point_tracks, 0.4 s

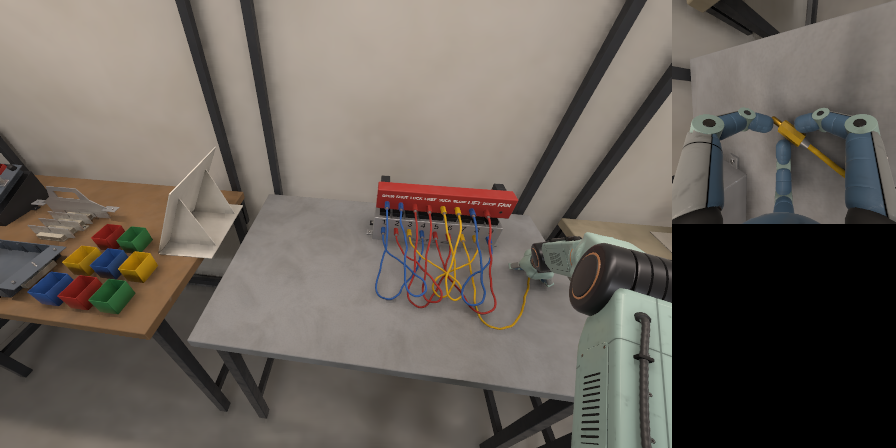R 638 143 893, 41 26 87, -49 87 -2, 27, tips 0 -22 133, 19 11 133, -19 10 133. Base. Camera 1566, 0 -75 -66
0: (539.3, 261.9, 0.788)
1: (533.9, 260.6, 0.893)
2: (527.1, 273.2, 0.892)
3: (0.000, -0.022, 0.133)
4: (0.019, 0.011, 0.133)
5: (-0.019, 0.010, 0.133)
base: (0.000, 0.000, 0.000)

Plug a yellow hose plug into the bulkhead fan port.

0: (539.9, 264.6, 0.784)
1: (533.4, 262.2, 0.891)
2: (526.8, 275.6, 0.889)
3: (0.000, -0.023, 0.133)
4: (0.019, 0.013, 0.133)
5: (-0.019, 0.013, 0.133)
